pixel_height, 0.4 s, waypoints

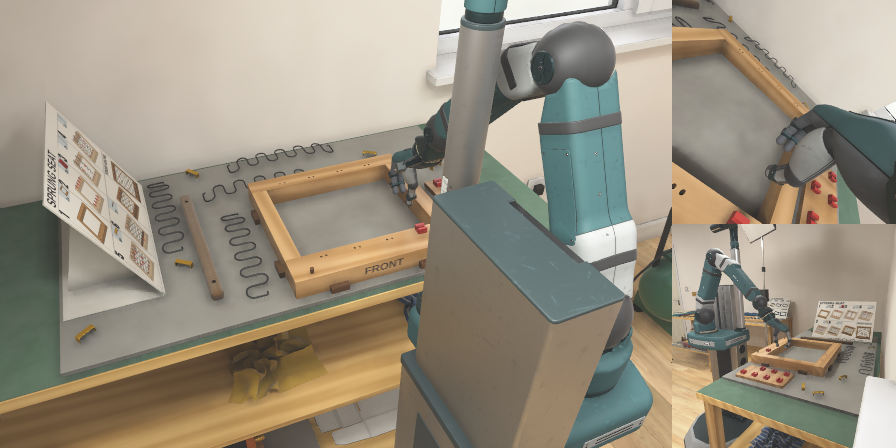R 142 728 1061, 0 100 -1, -36 0 93, 34, tips 15 22 124, 22 71 126, 4 71 126. Base. Camera 830, -1 61 79, 100 1 0

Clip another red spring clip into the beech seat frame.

R393183098501500500499t500500500i499499500m500500500 B500500500
